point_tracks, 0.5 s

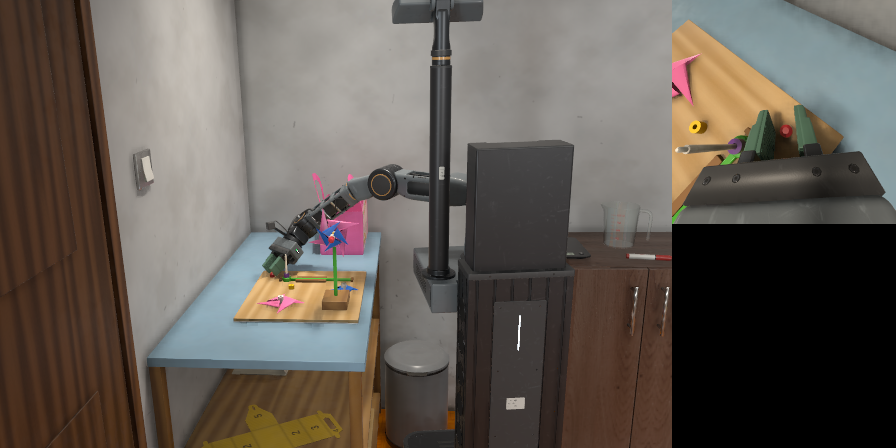R -205 141 1985, -59 73 -35, -67 -19 72, 27. Base. Camera 700, -3 -96 -27
0: (293.5, 239.3, 2.027)
1: (274.8, 269.0, 1.968)
2: (266.1, 265.5, 2.002)
base: (0.000, 0.000, 0.000)

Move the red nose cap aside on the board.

0: (293.8, 240.5, 2.028)
1: (272.6, 269.2, 1.979)
2: (268.9, 267.7, 1.993)
